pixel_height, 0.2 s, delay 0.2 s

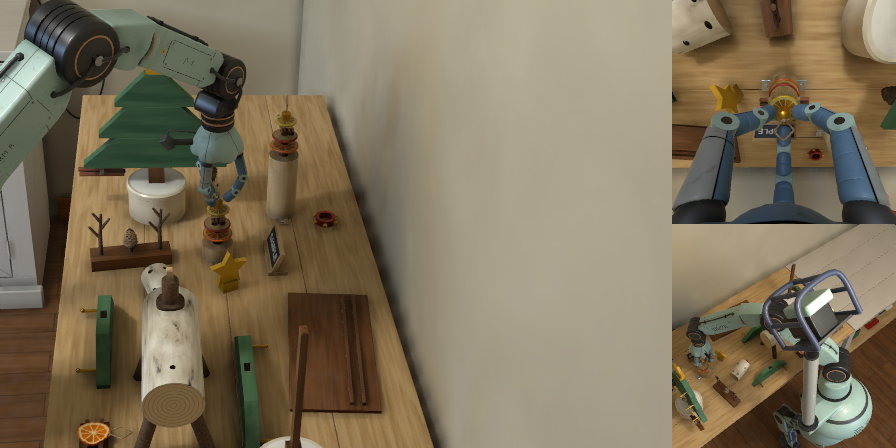R -142 1007 1533, 0 100 0, 36 0 93, 22, tips 0 -19 147, 17 10 147, -17 9 147. Base. Camera 1147, 5 57 82, 100 -8 0

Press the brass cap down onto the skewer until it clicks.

R216194139500500500484t500508500i493496500m508496500 B500500500
